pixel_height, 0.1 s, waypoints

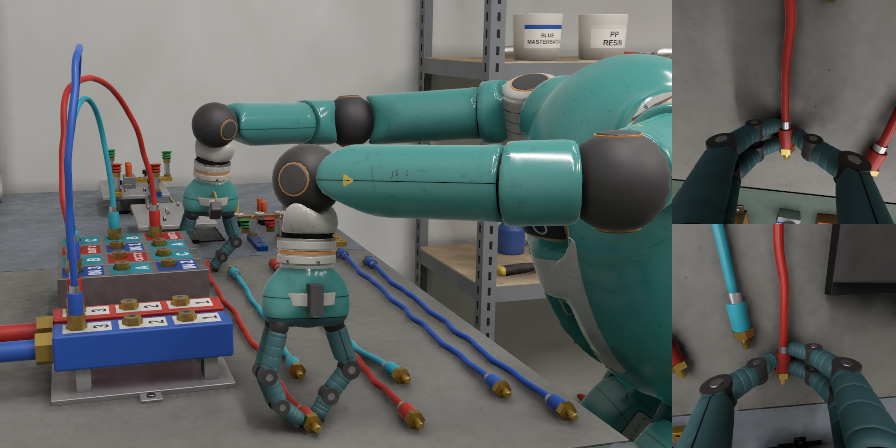R -214 378 1501, -10 99 12, -95 -6 -29, 8, tips 0 -14 144, 12 11 146, -12 11 146. L -32 378 894, -2 99 -16, 96 6 28, 9, tips 0 15 144, 12 -11 145, -12 -10 145. Base. Camera 395, 0 20 98, 100 0 0

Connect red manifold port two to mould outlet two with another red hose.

R205259022500500500492t500532481i500475487m500475487 L303408017500500499491t500469482i500525488m500524487 B500500500
